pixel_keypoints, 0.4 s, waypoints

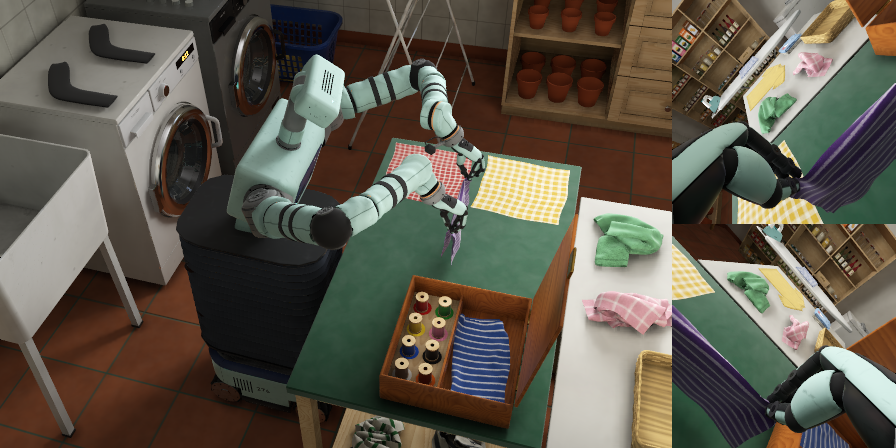R 299 9 1948, 8 72 69, 95 16 -27, 0, tips 12 30 104, 17 38 104, 3 36 104. L 362 -130 2088, 7 72 68, -95 -15 26, 0, tips 11 -32 103, 19 -40 105, 4 -47 104. Base. Camera 1550, -5 -72 -69

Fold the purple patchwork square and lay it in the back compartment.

R597445507590496507598498508t503515495i499491496m501496498 L613369506608420506615422507t504486495i497512494m499501500 B500501500
